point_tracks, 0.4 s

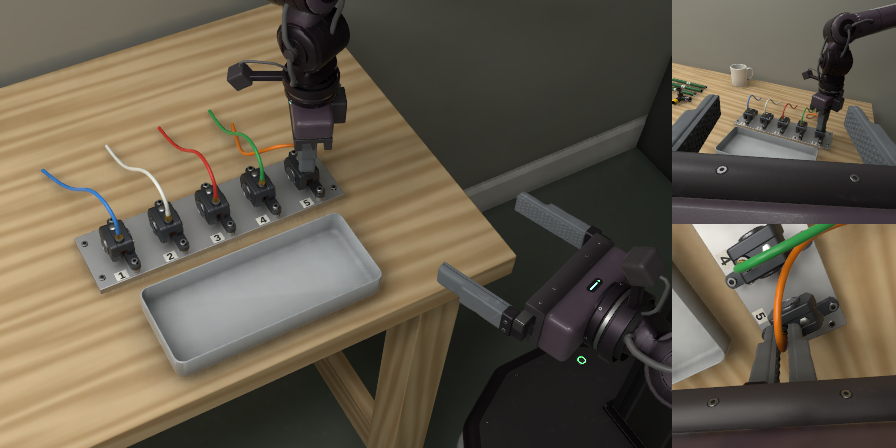R -39 -86 1376, -6 63 77, -12 -77 62, 7. L 143 16 966, -74 -50 45, 67 -54 51, 110. Camera 1084, 5 -63 -78
0: (309.3, 90.7, 1.283)
1: (306.5, 164.9, 1.368)
2: (304.5, 149.9, 1.385)
10: (601.4, 310.2, 0.913)
11: (530.8, 202.9, 0.999)
12: (446.6, 280.1, 0.933)

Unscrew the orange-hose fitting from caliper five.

0: (310.8, 90.2, 1.284)
1: (309.0, 169.2, 1.363)
2: (305.2, 144.7, 1.390)
10: (602.3, 310.1, 0.913)
11: (531.6, 202.7, 1.000)
12: (447.5, 279.9, 0.933)
